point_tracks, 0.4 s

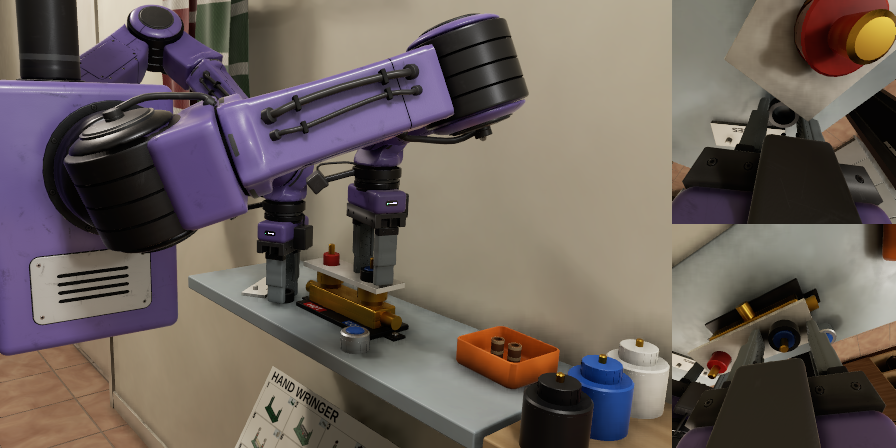R 54 67 940, -3 98 21, 39 20 -90, 55. L -88 111 1066, -3 98 20, -37 18 -91, 37. Base. Camera 347, 3 -98 -21
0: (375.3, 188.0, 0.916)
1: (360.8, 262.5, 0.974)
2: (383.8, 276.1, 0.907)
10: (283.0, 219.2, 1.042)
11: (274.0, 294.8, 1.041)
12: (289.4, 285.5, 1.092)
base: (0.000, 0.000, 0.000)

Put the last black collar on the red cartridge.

0: (375.5, 187.5, 0.916)
1: (361.0, 262.0, 0.974)
2: (384.1, 275.7, 0.906)
10: (283.1, 212.6, 1.040)
11: (275.6, 287.5, 1.043)
12: (288.3, 280.1, 1.086)
